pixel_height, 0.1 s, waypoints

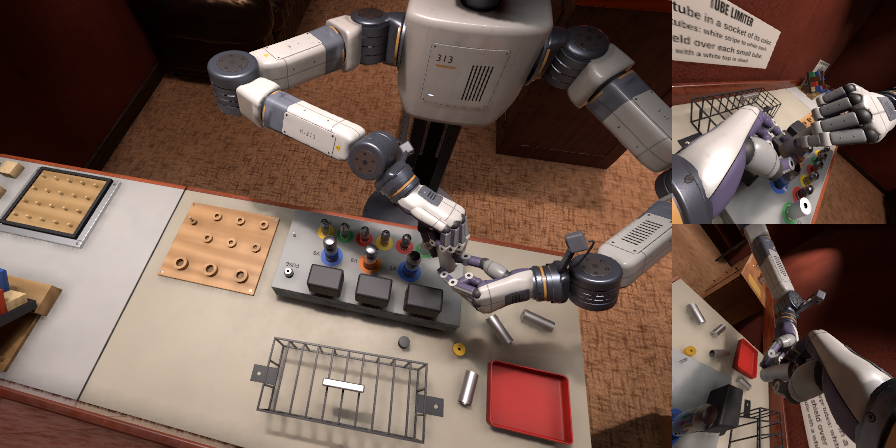R 175 598 260, 17 82 -55, 86 -40 -32, 11, tips 15 28 124, 15 66 125, 6 43 71, -10 40 63, -21 39 57. L 188 625 242, -64 42 64, 71 2 70, 12, tips 15 -27 124, 15 -64 126, 6 -45 63, -10 -43 56, -22 -42 51. Base. Camera 854, -4 88 47, 100 4 0

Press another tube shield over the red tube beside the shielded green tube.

R444251257500500500489t501510497i501489497m500500498r500500497l501500498 L449266229499500500498t500501500i500501500m500500500r500501500l501500501 B500500500
